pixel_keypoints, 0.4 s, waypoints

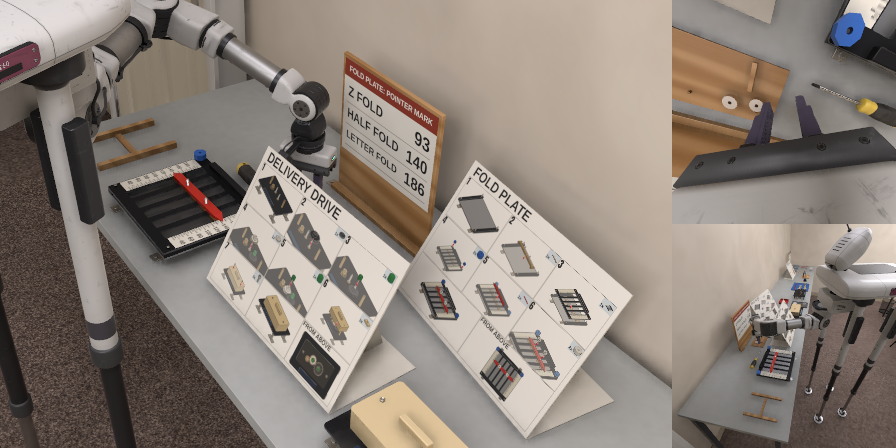R -62 -64 1829, -4 80 60, -93 -25 27, 33. Base. Camera 1909, 3 -80 -60

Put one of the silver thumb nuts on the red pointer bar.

R496392500507461505482462495 B500500500
